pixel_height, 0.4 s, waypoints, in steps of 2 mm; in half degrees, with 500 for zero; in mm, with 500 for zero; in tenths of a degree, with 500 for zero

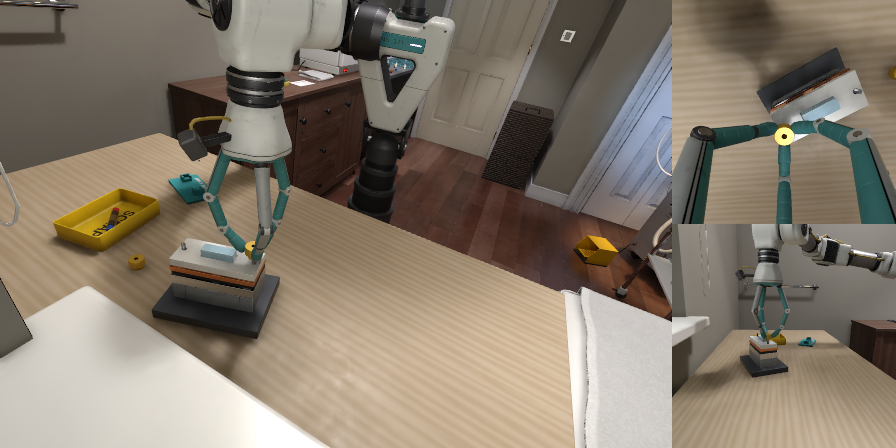R -74 309 381, 0 100 0, -40 0 92, 18, tips 0 -15 199, 13 8 199, -14 9 199. Base. Camera 1214, 8 55 83, 99 -14 0

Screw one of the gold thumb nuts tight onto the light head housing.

R253251448500500500486t500517494i477486490m522486491 B500501500
